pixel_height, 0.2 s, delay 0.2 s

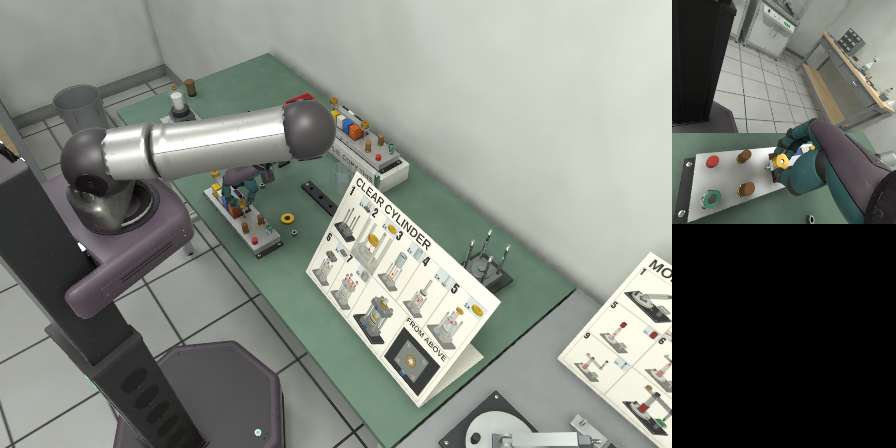R -244 922 887, -2 100 -1, -100 -2 -2, 14, tips 12 33 124, 25 61 125, 6 63 126, -10 43 56, -22 41 51. Base. Camera 1009, 0 75 66, 100 0 0

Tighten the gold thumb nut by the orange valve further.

R242200088501518500486t513529487i495483493m500483492r500499500l500500500 B500500500
